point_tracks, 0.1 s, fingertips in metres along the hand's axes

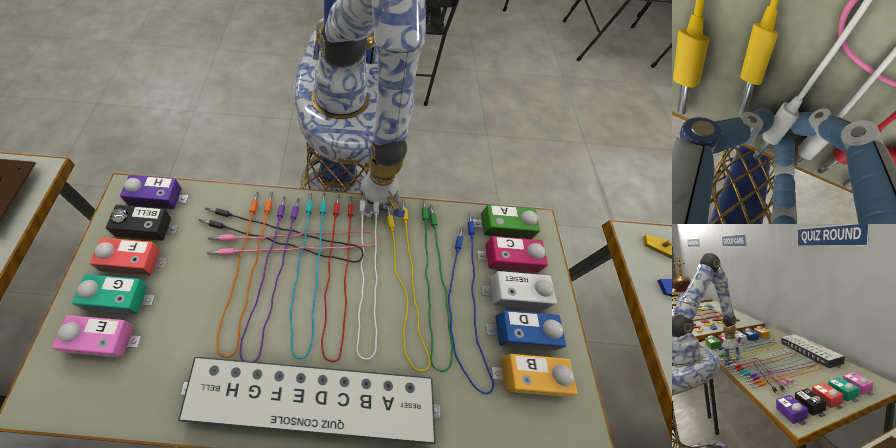R 105 -48 982, -2 44 90, -100 -6 0, 15, tips 0 -17 146, 11 8 144, -13 8 144. Base. Camera 844, 3 -49 -87
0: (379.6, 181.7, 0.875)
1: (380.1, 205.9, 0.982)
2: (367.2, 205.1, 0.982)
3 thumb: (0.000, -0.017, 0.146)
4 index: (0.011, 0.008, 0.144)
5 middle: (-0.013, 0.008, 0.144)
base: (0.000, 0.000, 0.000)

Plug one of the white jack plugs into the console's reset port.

0: (380.7, 175.5, 0.853)
1: (378.3, 200.8, 0.961)
2: (370.7, 200.3, 0.961)
3 thumb: (0.000, -0.001, 0.137)
4 index: (-0.003, -0.004, 0.135)
5 middle: (0.001, -0.003, 0.135)
